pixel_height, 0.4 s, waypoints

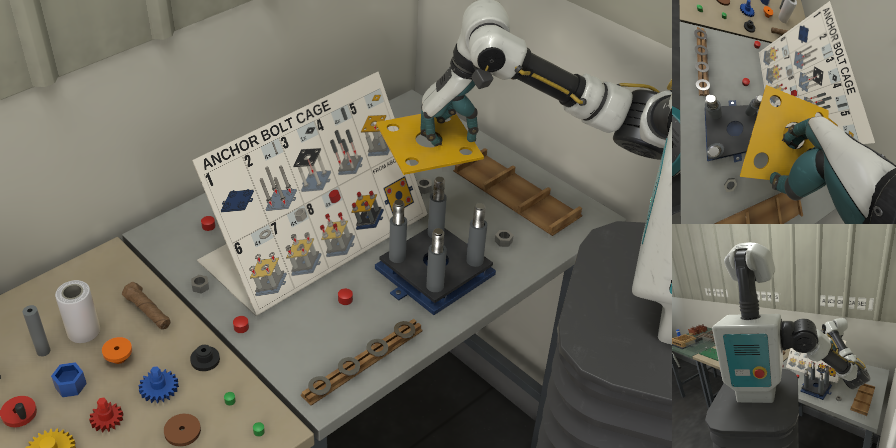R 192 997 1360, 33 94 1, -94 33 6, 33, tips 14 22 124, 24 70 125, 6 70 125, -10 43 56, -22 42 51. Base. Camera 1237, -1 66 75, 100 2 0

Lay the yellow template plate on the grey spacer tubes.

R464187187499453501485t501519496i499490497m500489496r500499500l500500500
